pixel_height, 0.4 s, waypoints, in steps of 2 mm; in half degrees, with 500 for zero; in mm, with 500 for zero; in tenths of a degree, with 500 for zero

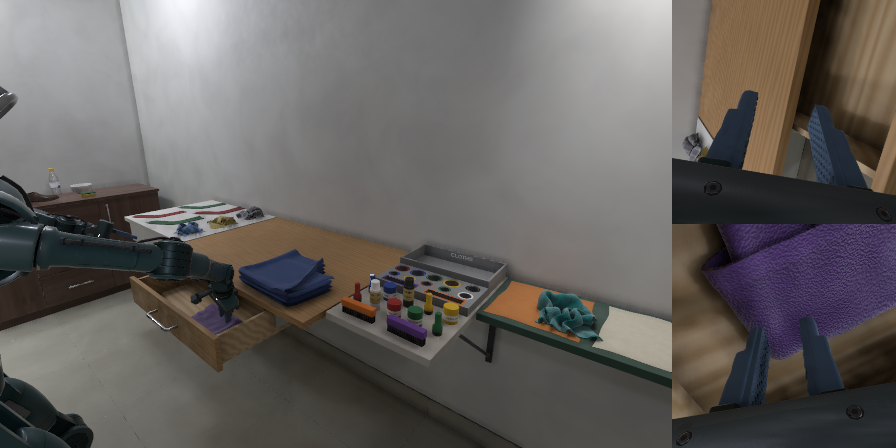R -386 639 1060, -14 92 35, -70 -35 62, 24. L -777 440 1249, 78 46 43, -33 88 -35, 40. Base. Camera 1403, 0 29 96, 100 1 0

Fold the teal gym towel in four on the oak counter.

R221293424478497488500 L130243481 B500500500
